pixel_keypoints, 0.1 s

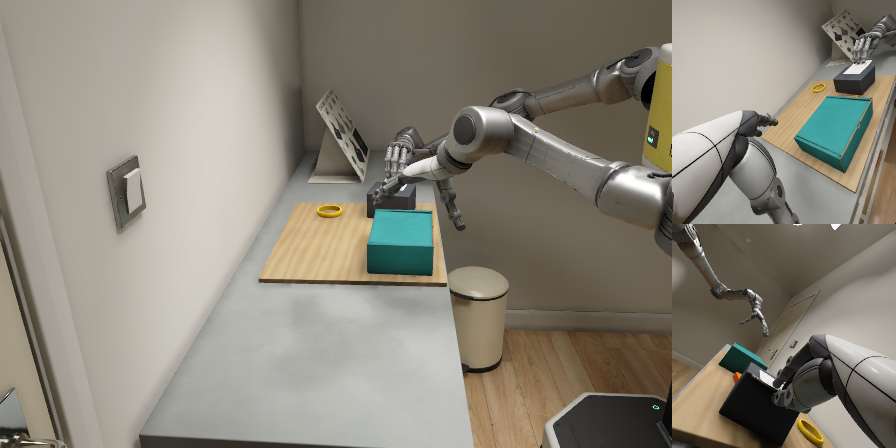R 183 -138 1659, -20 89 -40, -26 -45 -86, 4, tips 16 39 136, 25 59 136, 7 60 137, -11 57 132. L 172 -18 1104, 5 85 53, 79 29 -54, 104, tips 6 32 123, 27 -140 120, 5 -157 118, -15 -141 119. Base. Camera 1449, -3 -93 -38

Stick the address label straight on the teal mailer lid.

R567379499561432497560427502t501509496i499493497m500498498r500496500 L588402500614498500560472500t500500501i500500500m500500500r500500500 B500500500
